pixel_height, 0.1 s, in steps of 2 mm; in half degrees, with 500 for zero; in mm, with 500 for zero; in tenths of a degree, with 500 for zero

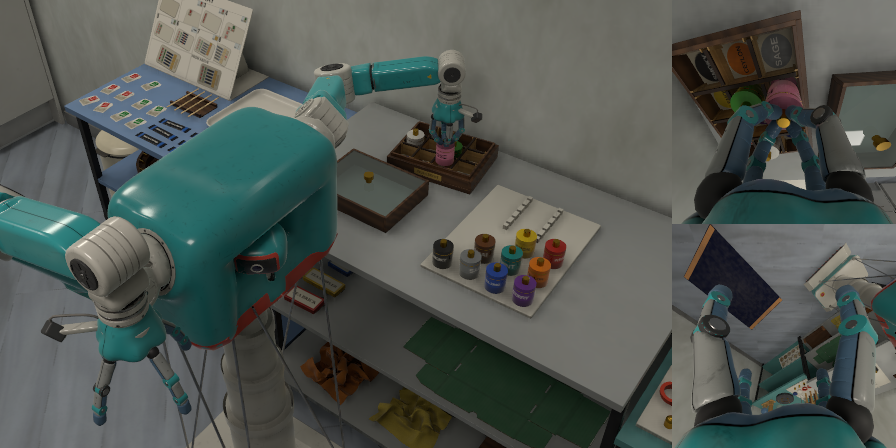R -271 803 646, 0 100 0, 60 0 80, 126, tips 0 -73 123, 72 0 123, 0 72 123, -72 0 123. L 251 1190 1725, -1 100 0, 5 0 -100, 10, tips 0 12 123, 12 0 122, 0 -12 123, -11 0 123. Base. Camera 2109, -2 65 76, 100 3 0

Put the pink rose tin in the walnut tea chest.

R143377653i500500500r500500500 L444141457500500500490t500487492i482500489m500520488r520500488 B500500500
